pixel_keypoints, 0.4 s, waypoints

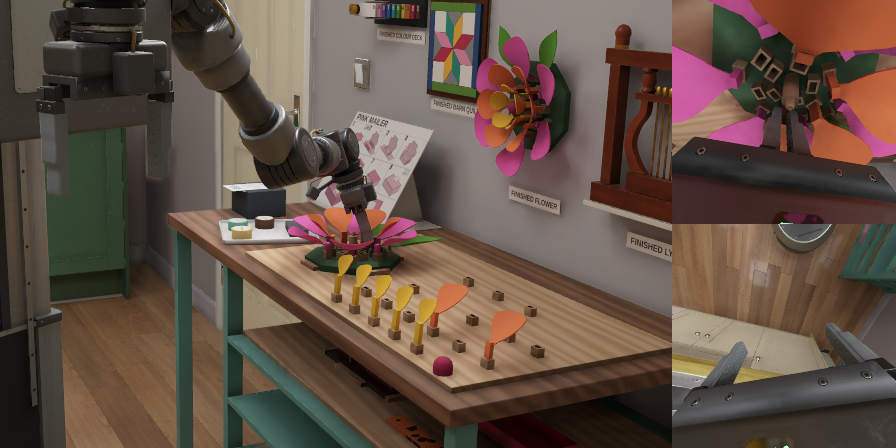R -210 -48 921, -2 97 23, 59 -17 79, 110. L 71 29 2147, 32 93 20, 6 -23 97, 9. Base. Camera 1432, 2 -97 -23

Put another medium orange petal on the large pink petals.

R272228500 L514443500531516502531523498 B500500501
